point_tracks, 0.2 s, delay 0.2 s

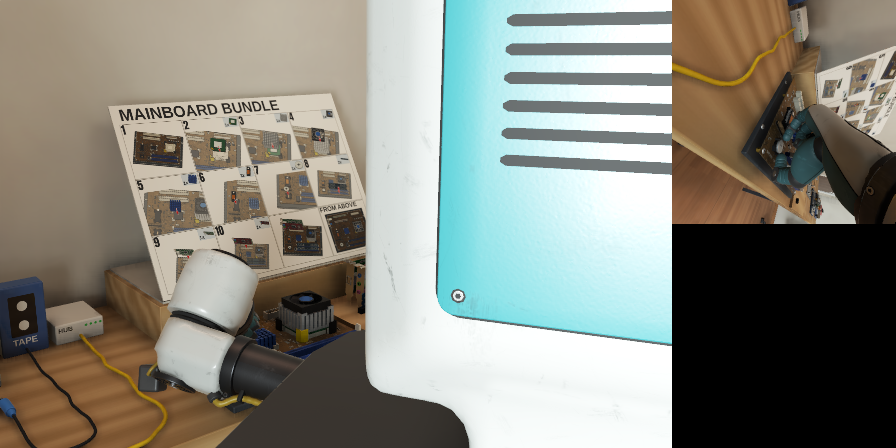R -104 181 899, 47 65 60, -64 -22 74, 13, tips 16 24 107, 18 60 108, 6 44 68, -10 42 60, -21 40 54. Base. Camera 432, 1 -97 -26
0: (195.8, 312.5, 0.828)
1: (259.2, 373.0, 0.887)
2: (244.5, 363.2, 0.912)
3: (0.016, 0.024, 0.107)
4: (0.018, 0.060, 0.108)
5: (0.006, 0.044, 0.068)
6: (-0.010, 0.042, 0.060)
7: (-0.021, 0.040, 0.054)
base: (0.000, 0.000, 0.000)

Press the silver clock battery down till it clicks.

0: (196.3, 312.1, 0.826)
1: (259.6, 372.6, 0.886)
2: (245.1, 362.9, 0.910)
3: (0.017, 0.028, 0.107)
4: (0.017, 0.068, 0.108)
5: (0.006, 0.044, 0.071)
6: (-0.010, 0.041, 0.063)
7: (-0.021, 0.039, 0.057)
